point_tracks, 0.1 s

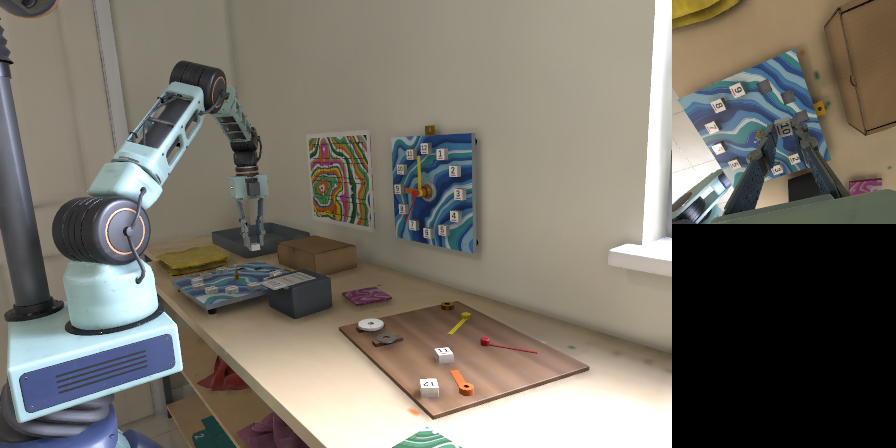R -236 42 1347, 6 98 17, 87 -14 47, 24. Base. Camera 404, -7 -98 -18
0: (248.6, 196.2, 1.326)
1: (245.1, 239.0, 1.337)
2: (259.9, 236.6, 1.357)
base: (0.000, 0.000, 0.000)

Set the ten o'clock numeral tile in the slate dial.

0: (238.0, 201.8, 1.362)
1: (238.8, 242.8, 1.378)
2: (245.2, 241.6, 1.389)
